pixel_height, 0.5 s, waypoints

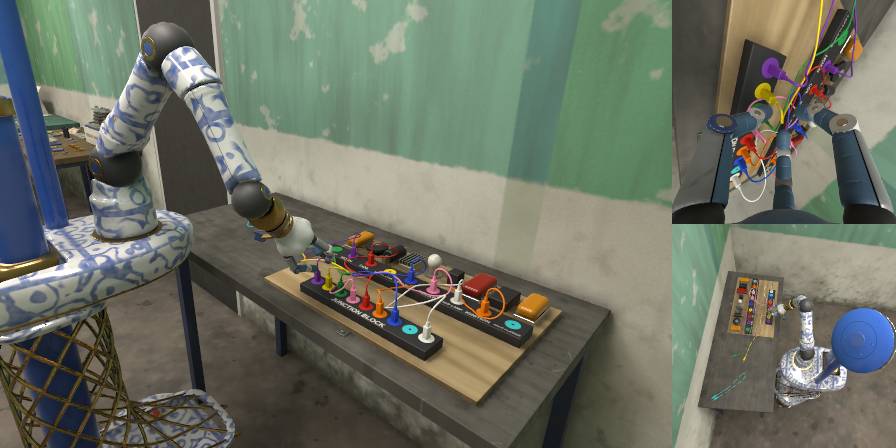R -36 438 890, 48 73 48, 61 -68 42, 30, tips 0 -24 148, 20 11 148, -19 10 147. Base. Camera 558, 0 37 93, 100 -1 0

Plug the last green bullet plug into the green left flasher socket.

R313234166522530526495t500504499i497499499m502500500 B500500500
